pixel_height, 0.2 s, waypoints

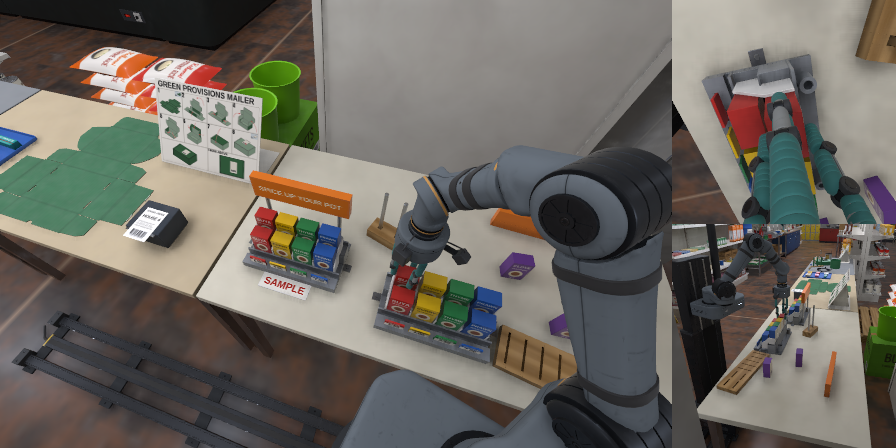R 174 679 345, 0 100 1, -22 -1 97, 42. Base. Camera 816, 0 81 59, 100 0 0

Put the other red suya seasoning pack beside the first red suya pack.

R405273135500500500496 B500500500
